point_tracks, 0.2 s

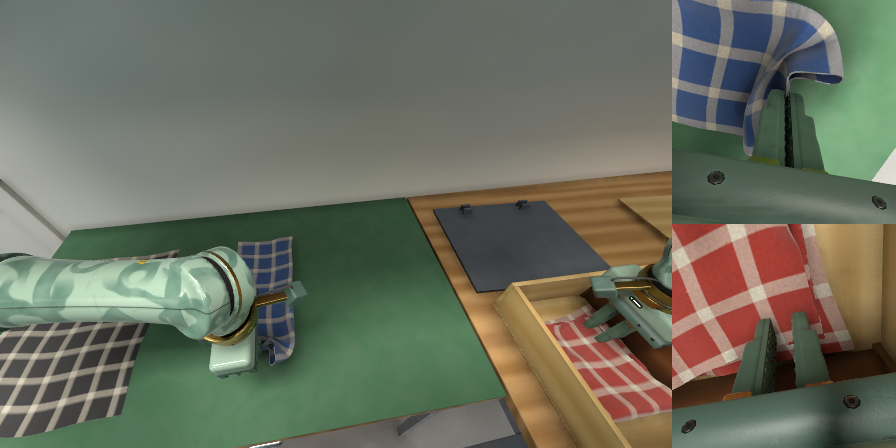R 469 188 471, 0 70 72, -14 -71 69, 14. L -135 200 433, -2 63 77, 17 76 -62, 2. Base. Head -10 46. Camera 492, 0 -70 -72
0: (657.0, 294.5, 0.385)
1: (606.8, 338.4, 0.459)
2: (590.8, 319.4, 0.483)
10: (231.6, 319.3, 0.340)
11: (252.3, 352.7, 0.426)
12: (252.7, 338.2, 0.440)
base: (0.000, 0.000, 0.000)
head: (-0.176, 0.802)

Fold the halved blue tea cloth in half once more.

0: (654.3, 292.5, 0.390)
1: (605.2, 336.4, 0.464)
2: (589.4, 317.6, 0.488)
10: (230.2, 303.7, 0.339)
11: (251.1, 340.0, 0.425)
12: (251.5, 327.4, 0.438)
